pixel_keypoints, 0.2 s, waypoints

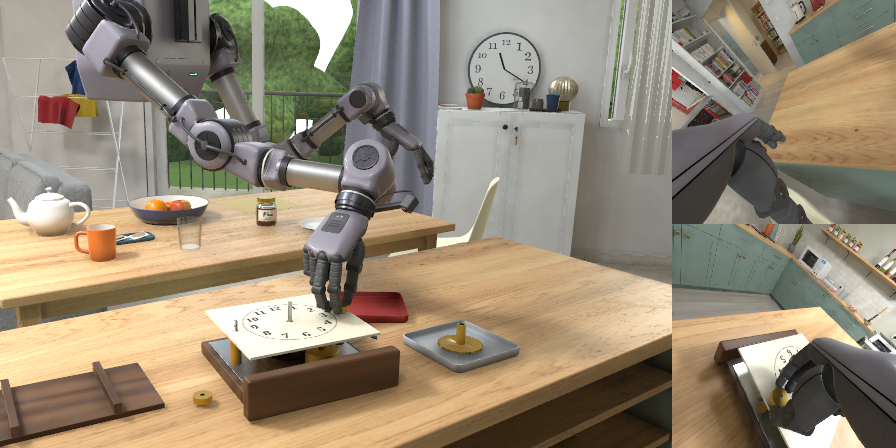R 7 119 1035, -2 97 23, -54 18 -82, 24, tips 15 27 124, 22 65 126, 5 66 125, -11 40 66, -27 38 59. L 172 -118 1699, -2 97 23, -95 -9 29, 96, tips 15 12 123, 26 -105 124, 5 -106 125, -16 -106 122, -40 -102 103. Base. Camera 1301, 2 -97 -23

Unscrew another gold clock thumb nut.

R505503500510611497498621504t500504500i499494500m500495500r500500500l500500500 L569358500 B500500500
